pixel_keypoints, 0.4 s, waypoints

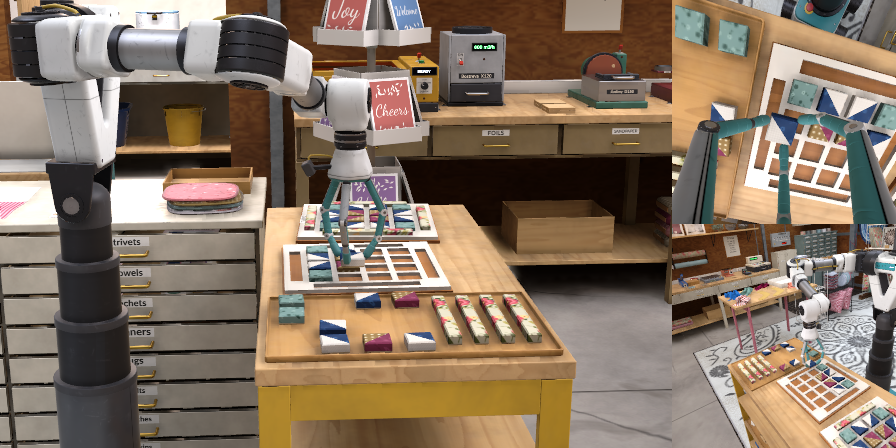R 27 56 1900, 0 97 25, 21 -24 95, 49, tips 0 -31 199, 27 16 199, -27 15 199. Base. Camera 605, -1 -97 -25

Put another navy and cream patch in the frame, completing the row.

R511460514509557518514545510t500504499i493496499m507497498 B500500500
